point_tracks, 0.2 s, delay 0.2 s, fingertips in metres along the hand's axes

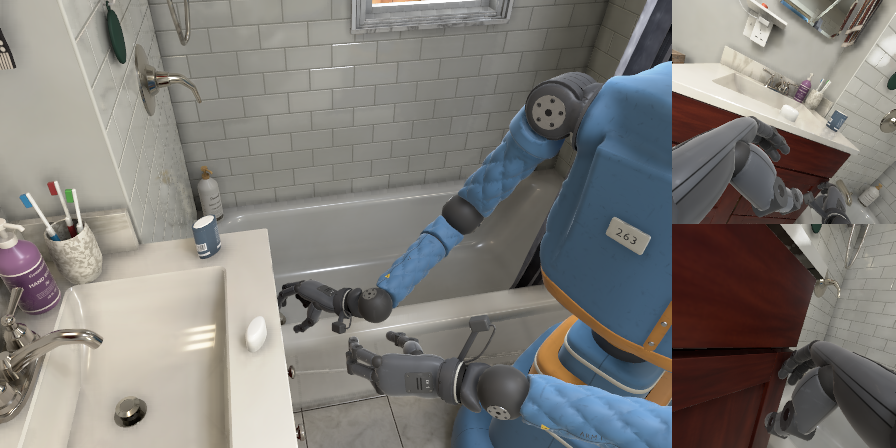R -105 209 1125, -60 62 51, -59 -77 24, 50, tips 17 13 123, 26 79 124, 6 80 125, -13 40 66. L 64 197 815, -36 -20 91, 93 -20 32, 50, tips 17 -13 123, 27 -80 124, 6 -80 124, -13 -40 67. Camera 1070, 0 -77 -63
0: (319.5, 285.3, 1.064)
1: (297.8, 326.7, 1.117)
2: (280.6, 301.8, 1.134)
3 thumb: (0.017, 0.013, 0.123)
4 index: (0.026, 0.079, 0.124)
5 middle: (0.006, 0.080, 0.125)
6 ring: (-0.013, 0.040, 0.066)
10: (409.1, 376.7, 0.706)
11: (392.2, 335.9, 0.827)
12: (354.1, 347.5, 0.804)
13 thumb: (0.017, -0.013, 0.123)
14 index: (0.027, -0.080, 0.124)
15 middle: (0.006, -0.080, 0.124)
16 ring: (-0.013, -0.040, 0.067)

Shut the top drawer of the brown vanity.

0: (321.0, 285.8, 1.063)
1: (299.4, 327.6, 1.115)
2: (281.7, 302.4, 1.132)
4 index: (0.027, 0.080, 0.124)
6 ring: (-0.013, 0.041, 0.066)
10: (408.8, 377.0, 0.706)
11: (391.9, 336.2, 0.827)
12: (353.8, 347.8, 0.804)
